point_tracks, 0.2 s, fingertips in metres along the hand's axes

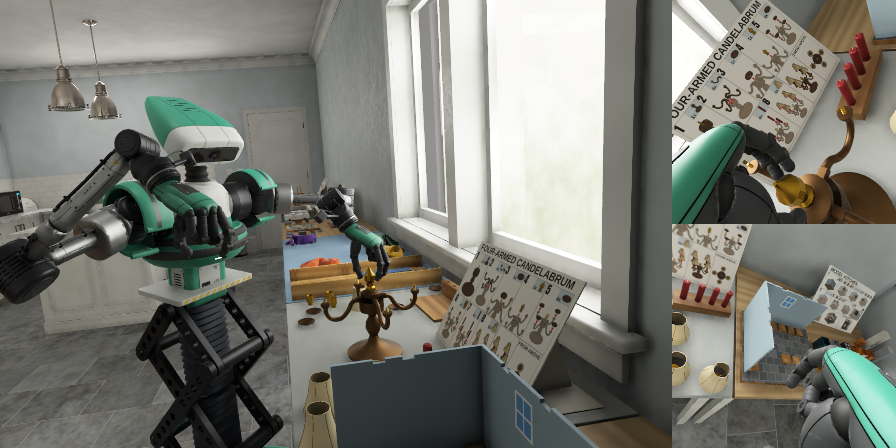R -231 53 765, 8 98 16, 92 -1 -39, 40, tips 15 9 117, 15 85 118, 6 43 74, -10 40 66, -22 39 59. L 88 134 1143, 8 99 15, -90 0 44, 36, tips 15 -21 125, 24 -72 126, 7 -72 125, -9 -40 66, -21 -39 59. Base. Camera 538, -8 -98 -16
0: (195.8, 185.3, 0.746)
1: (191.0, 252.6, 0.777)
2: (218.5, 253.3, 0.753)
3 thumb: (0.015, 0.009, 0.117)
4 index: (0.015, 0.085, 0.118)
5 middle: (0.006, 0.043, 0.074)
6 ring: (-0.010, 0.040, 0.066)
7 little: (-0.022, 0.039, 0.059)
10: (365.2, 228.8, 1.125)
11: (358.5, 272.9, 1.156)
12: (378.1, 274.0, 1.131)
13 thumb: (0.015, -0.021, 0.125)
14 index: (0.024, -0.072, 0.126)
15 middle: (0.007, -0.072, 0.125)
16 ring: (-0.009, -0.040, 0.066)
17 little: (-0.021, -0.039, 0.059)
base: (0.000, 0.000, 0.000)

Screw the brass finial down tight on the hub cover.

0: (195.7, 185.5, 0.745)
1: (190.9, 252.8, 0.776)
2: (218.5, 253.5, 0.753)
4 index: (0.015, 0.084, 0.118)
5 middle: (0.006, 0.044, 0.073)
7 little: (-0.021, 0.039, 0.059)
10: (365.3, 229.1, 1.124)
11: (360.0, 274.1, 1.144)
12: (376.7, 273.1, 1.142)
13 thumb: (0.015, -0.027, 0.125)
14 index: (0.024, -0.065, 0.126)
15 middle: (0.007, -0.067, 0.125)
16 ring: (-0.009, -0.040, 0.065)
